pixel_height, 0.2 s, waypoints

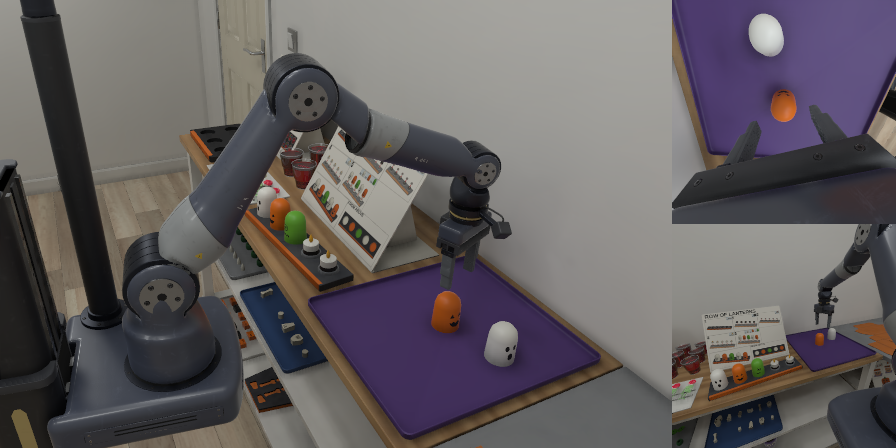R 247 599 896, 0 100 0, -67 0 -74, 72. Base. Camera 738, 1 48 87, 100 -2 0

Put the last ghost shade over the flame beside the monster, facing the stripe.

R480287131499474499500 B500500500
